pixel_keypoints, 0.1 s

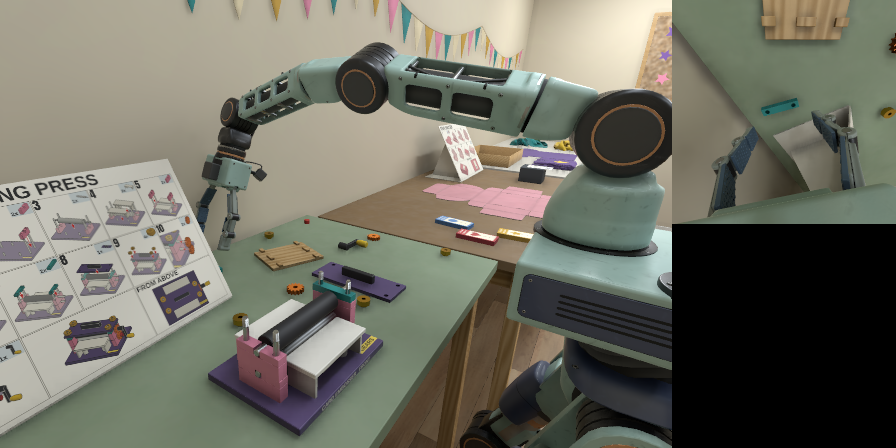R -285 30 883, -25 97 6, 76 23 -61, 94. Base. Camera 1203, 3 -94 -33

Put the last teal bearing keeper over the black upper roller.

R386447502 B500500500
